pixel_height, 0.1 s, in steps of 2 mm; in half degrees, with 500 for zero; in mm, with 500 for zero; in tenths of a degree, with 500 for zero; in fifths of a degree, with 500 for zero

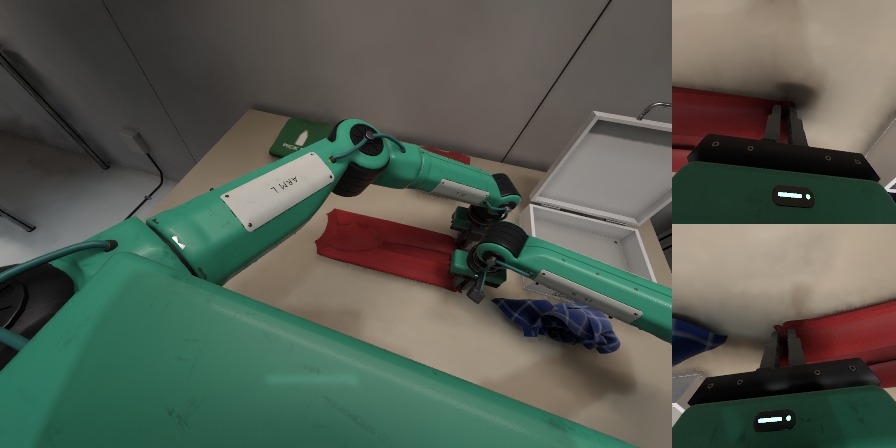R 322 651 263, 0 100 2, -94 0 33, 12. L 361 651 389, 1 100 0, 94 -1 -33, 10. Base. Head 20 55. Camera 1468, 0 82 57, 100 0 0

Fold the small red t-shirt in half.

R458283406499500500496 L459241406500500501497 B500500500
